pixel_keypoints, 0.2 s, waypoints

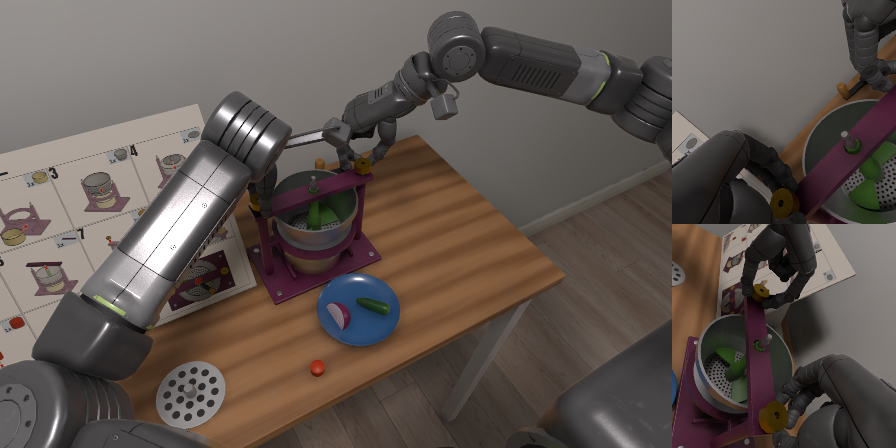R 47 -102 735, -3 65 76, -100 -6 1, 12, tips 11 39 122, 21 74 126, 6 56 122, -10 40 62, -21 40 56. L -111 -35 671, -3 67 74, 29 72 -64, 19, tips 17 -28 124, 23 -61 124, 6 -63 125, -9 -41 61, -21 -40 55. Base. Camera 666, 2 -67 -75

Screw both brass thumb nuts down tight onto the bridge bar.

R533315492533413488522408496t506508497i502487497m500500500r500500498l500499499 L414364497422471505426453492t499486496i499504499m500509496r499500497l501500499 B500500500
